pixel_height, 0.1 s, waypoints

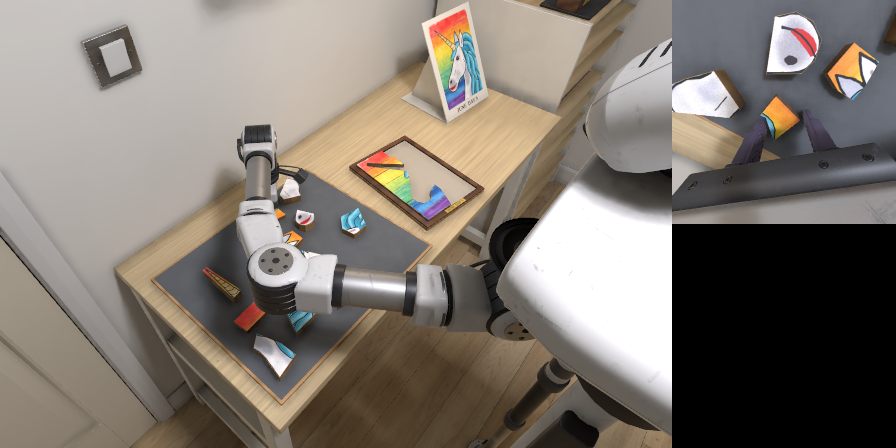R -161 815 764, 0 100 0, 13 0 -99, 52. Base. Camera 842, 0 74 67, 100 0 0

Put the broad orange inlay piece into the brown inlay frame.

R269213029500500499460 B500500500
